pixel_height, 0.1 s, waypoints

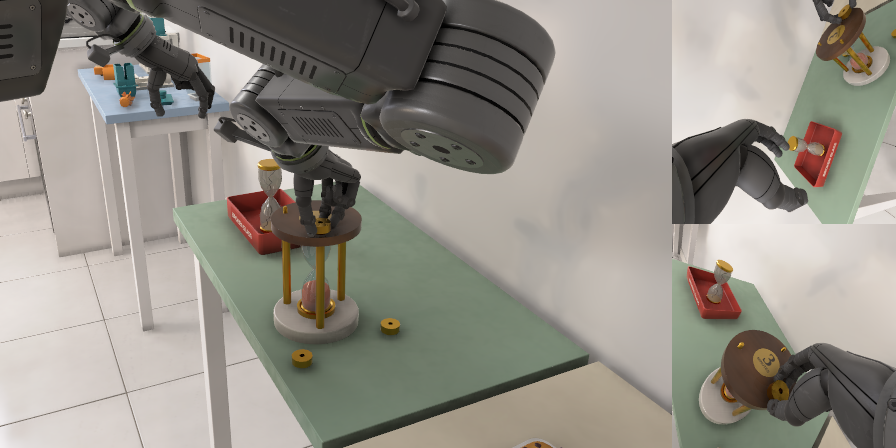R -15 359 771, 0 100 0, 59 0 81, 19, tips 13 23 104, 21 54 105, 5 55 105, -8 34 48, -18 34 44. L -237 288 1030, -3 95 31, -100 0 -9, 50, tips 13 -7 105, 20 -71 106, 5 -70 105, -8 -34 56, -18 -32 50. Base. Camera 533, 0 42 91, 100 -1 0

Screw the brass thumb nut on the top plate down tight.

R320222173500481500501t500499500i500501500m500501500r500500500l501500501 L181108244500500500501t500500500i500501500m500501500r500500500l500500500 B501500500
